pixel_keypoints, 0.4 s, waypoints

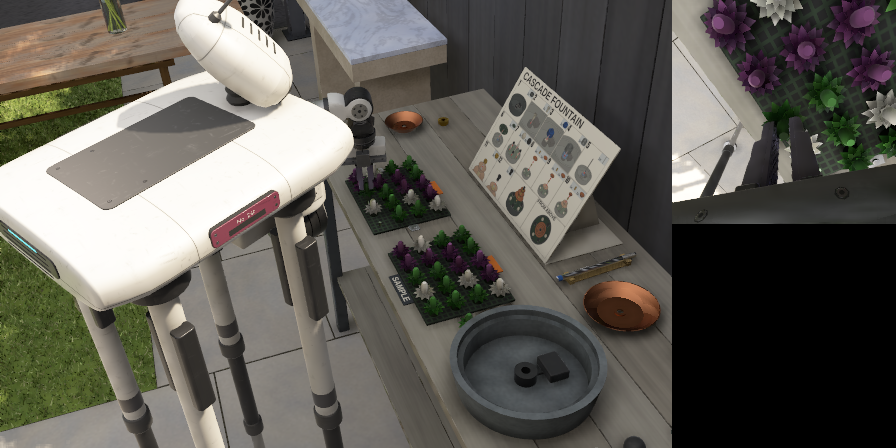R 75 -101 1904, 11 79 60, 99 -8 -7, 12. Base. Camera 1959, -10 -79 -60

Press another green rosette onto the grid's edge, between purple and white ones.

R525380503524442502532441503 B500500500
